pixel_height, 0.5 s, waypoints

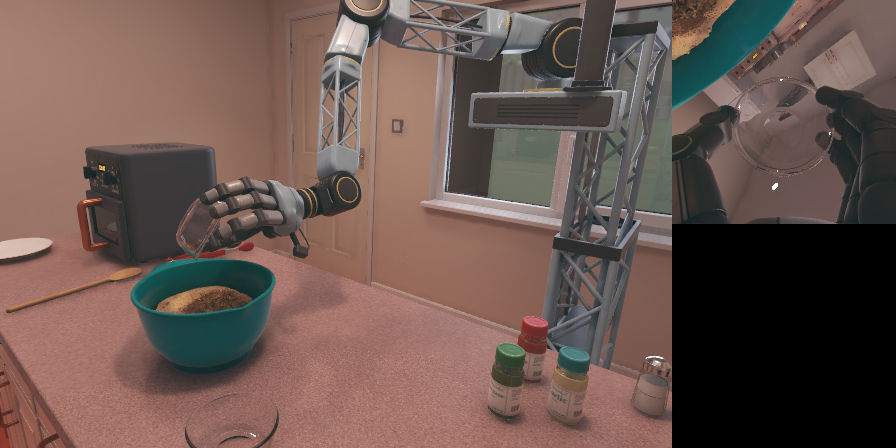R -207 198 680, -75 9 -65, 45 -65 -61, 103, tips 0 -65 176, 30 43 178, 0 61 178, -30 53 178. Camera 429, 0 27 96, 100 -1 0

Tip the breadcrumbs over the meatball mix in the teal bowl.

R228227232500500498485t500517500i500499500m500484500r500488499
